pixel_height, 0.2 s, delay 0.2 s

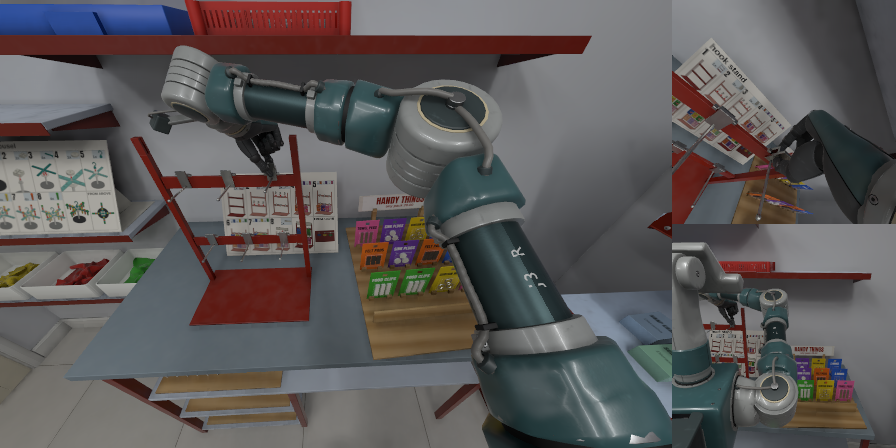R -153 223 487, 27 95 14, -2 -14 99, 4, tips 15 33 124, 16 57 125, 7 46 63, -10 43 56, -22 42 51. Base. Camera 626, 0 63 78, 100 0 0

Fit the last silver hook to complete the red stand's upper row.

R270171393500500500496t501511497i502489497m500500500r500499500l501500501
